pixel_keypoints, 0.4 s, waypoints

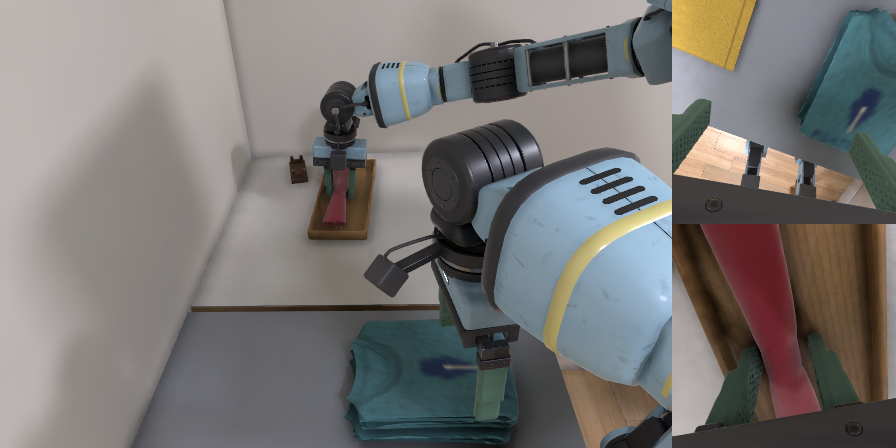R 10 -72 1246, 1 83 56, 99 6 -10, 38. L 129 131 554, 8 83 56, -11 -55 83, 110. Base. Camera 656, -8 -83 -56

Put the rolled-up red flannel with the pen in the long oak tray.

R505355483484429486527432483 L636553500 B500500500
